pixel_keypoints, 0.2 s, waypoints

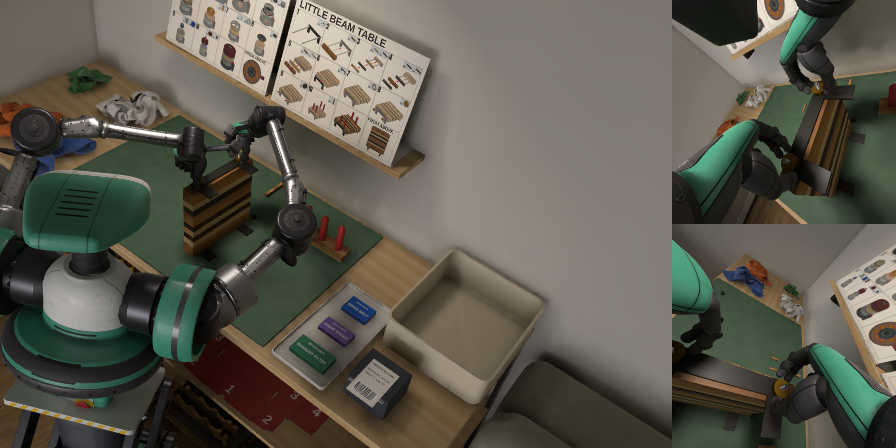R -267 -185 1863, -14 73 67, -60 -60 52, 29, tips 15 25 125, 24 68 126, 7 70 125, -9 40 62, -21 40 56. L -361 -115 1767, -13 73 67, 20 68 -70, 28, tips 15 -27 124, 24 -70 125, 6 -69 125, -10 -40 63, -21 -39 57. Base. Camera 2232, 14 -73 -67

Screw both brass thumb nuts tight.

R404344500408407499397390501t500495500i500505500m500504500r500500502l500500502 L361377500362443499361423502t500503500i500498500m500498500r500500500l500500500 B500500500
